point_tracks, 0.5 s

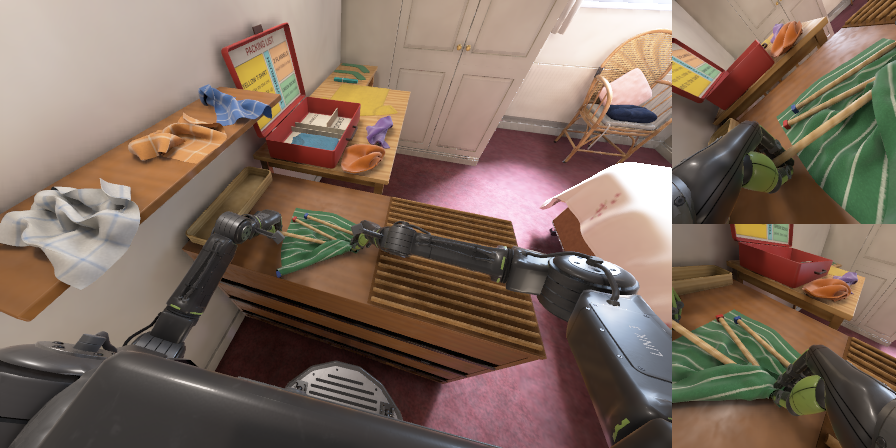R 60 67 720, -41 58 71, 2 -77 64, 0, tips 15 38 125, 21 51 126, 4 47 126, -12 47 122, -28 49 109. L -197 37 748, 0 55 83, -29 80 -53, 0, tips 14 -41 123, 21 -50 126, 4 -51 125, -12 -49 121, -27 -52 109. Base. Head 12 50. Camera 1315, 0 -64 -77
0: (373.4, 222.2, 0.635)
1: (353.7, 246.3, 0.714)
2: (353.5, 241.2, 0.727)
3: (0.015, 0.038, 0.125)
4: (0.021, 0.051, 0.126)
5: (0.004, 0.047, 0.126)
6: (-0.012, 0.047, 0.122)
7: (-0.028, 0.049, 0.109)
10: (266.8, 212.8, 0.648)
11: (274.8, 236.5, 0.743)
12: (277.3, 231.5, 0.753)
13: (0.014, -0.041, 0.123)
14: (0.021, -0.050, 0.126)
15: (0.004, -0.051, 0.125)
16: (-0.012, -0.049, 0.121)
17: (-0.027, -0.052, 0.109)
base: (0.000, 0.000, 0.000)
head: (0.208, 0.872)

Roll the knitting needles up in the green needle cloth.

3: (0.015, 0.049, 0.121)
4: (0.021, 0.043, 0.123)
5: (0.004, 0.044, 0.125)
7: (-0.028, 0.048, 0.109)
10: (265.0, 213.0, 0.648)
11: (273.0, 235.9, 0.745)
12: (275.6, 230.9, 0.755)
13: (0.015, -0.046, 0.121)
14: (0.020, -0.046, 0.124)
16: (-0.012, -0.050, 0.122)
17: (-0.027, -0.052, 0.110)
head: (0.206, 0.872)
